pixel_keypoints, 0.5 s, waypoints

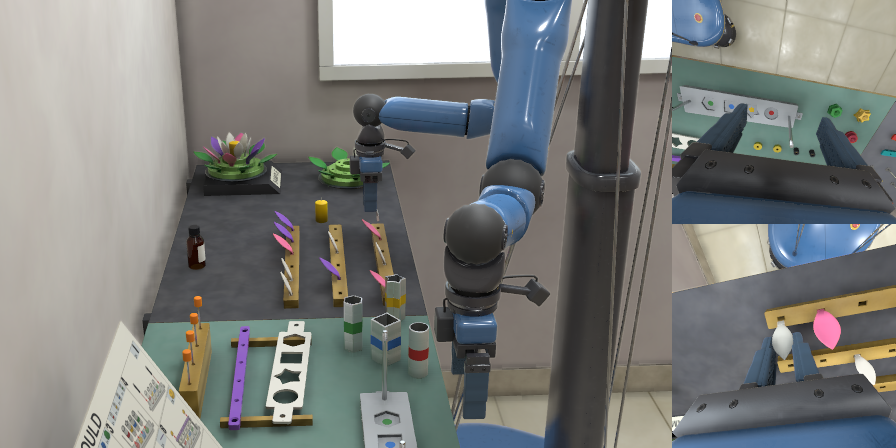R 79 -47 2165, 1 92 40, 3 40 -92, 25. L 176 216 1243, 1 92 40, 2 40 -92, 94. Base. Camera 1729, -1 -92 -40

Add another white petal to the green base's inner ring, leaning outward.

R530332509530403507526410511 L634622500 B500500500
